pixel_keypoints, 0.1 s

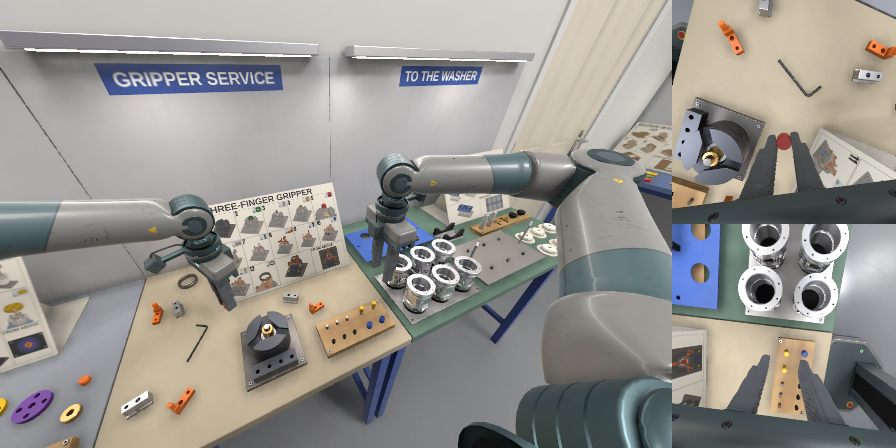R 119 119 581, 0 82 57, 39 52 -76, 43. L -278 199 573, -1 82 57, -81 -34 47, 21. Base. Camera 588, 0 -82 -57

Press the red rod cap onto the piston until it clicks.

R550512500 L395572437406620435411627451 B500500500
